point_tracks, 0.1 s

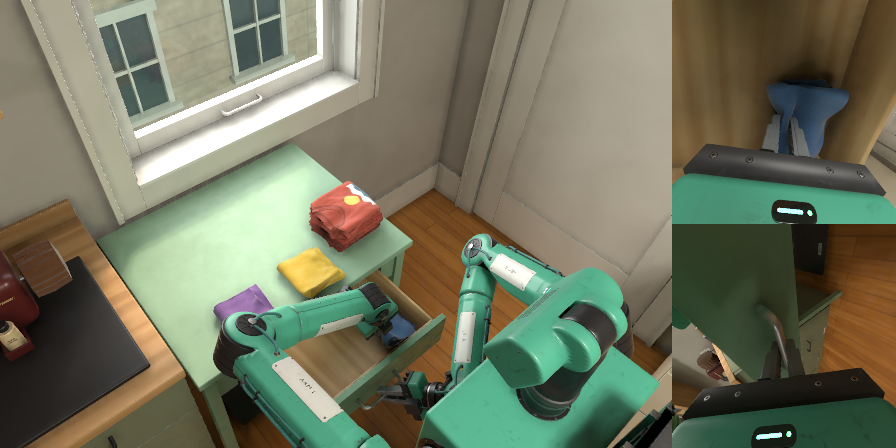R 118 416 1300, -80 13 58, 37 88 31, 10. L 118 283 1426, 16 48 86, 75 -62 21, 13. Base. Camera 1912, 1 -67 -74
0: (427.3, 395.8, 1.230)
1: (381.1, 387.9, 1.295)
2: (385.2, 397.3, 1.304)
10: (374.5, 313.4, 1.323)
11: (383.2, 324.1, 1.430)
12: (374.3, 332.2, 1.423)
base: (0.000, 0.000, 0.000)

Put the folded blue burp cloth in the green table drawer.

0: (427.8, 395.9, 1.229)
1: (382.1, 389.5, 1.296)
2: (384.8, 395.9, 1.302)
10: (375.1, 311.0, 1.316)
11: (383.3, 322.4, 1.422)
12: (375.9, 329.1, 1.417)
